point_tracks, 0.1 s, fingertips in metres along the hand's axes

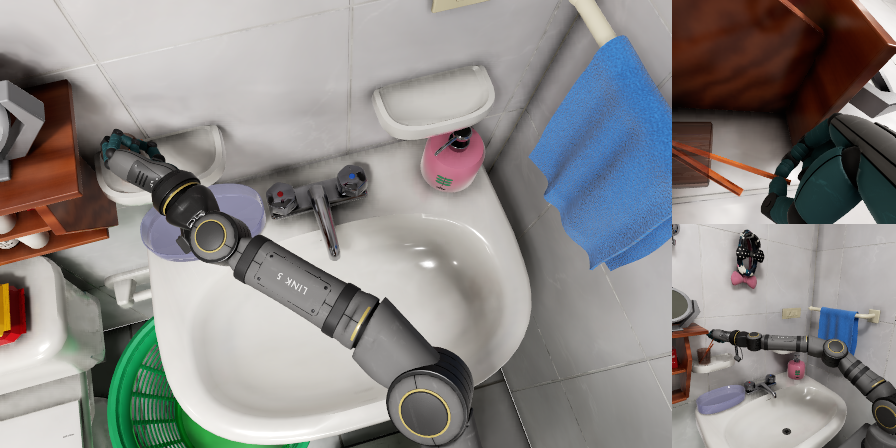R -287 -122 735, -27 -68 68, -82 -22 -53, 0, tips 15 30 90, 16 43 92, 5 37 56. Camera 966, -1 -37 -93
0: (130.2, 190.3, 0.653)
1: (137.6, 137.9, 0.741)
2: (122.9, 133.6, 0.730)
3 thumb: (0.015, 0.030, 0.090)
4 index: (0.016, 0.043, 0.092)
5 middle: (0.005, 0.037, 0.056)

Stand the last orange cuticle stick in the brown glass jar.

0: (128.3, 197.4, 0.676)
1: (135.2, 145.4, 0.763)
2: (121.0, 141.2, 0.752)
3 thumb: (0.015, 0.033, 0.089)
4 index: (0.016, 0.040, 0.090)
5 middle: (0.005, 0.037, 0.055)
